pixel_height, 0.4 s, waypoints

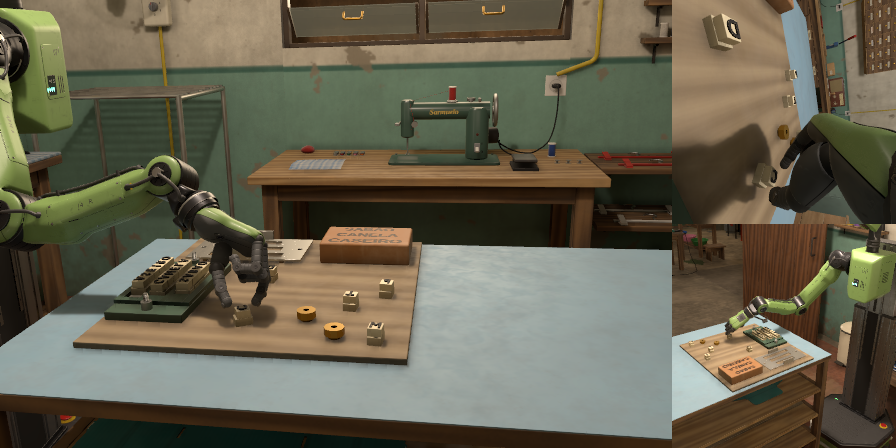R -149 358 880, 5 75 -66, 100 0 8, 15, tips 14 26 125, 15 68 125, 6 44 74, -10 40 66. Base. Camera 407, -1 27 96, 100 3 0

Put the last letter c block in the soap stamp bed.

R241306035490488499501t500500500i500500500m500500500r500500499 B500500500
